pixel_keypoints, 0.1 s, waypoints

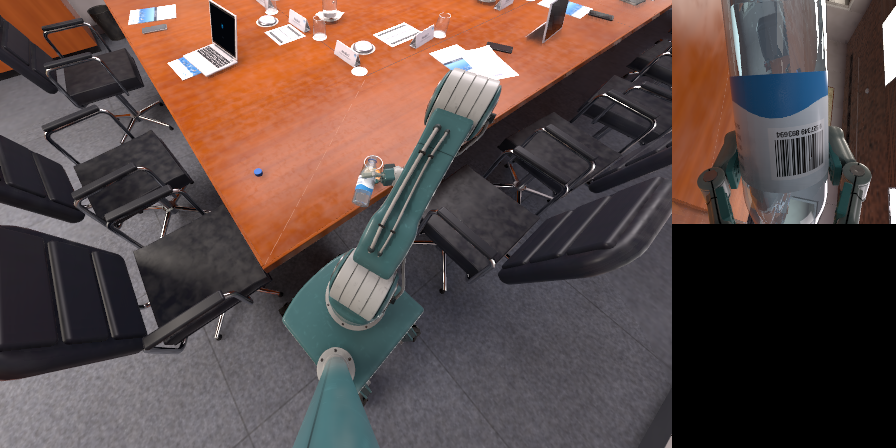R 93 -151 756, -100 7 7, -9 -21 -97, 48. Camera 713, 0 -45 -89

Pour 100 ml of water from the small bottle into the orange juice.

R562427499525437484527423499
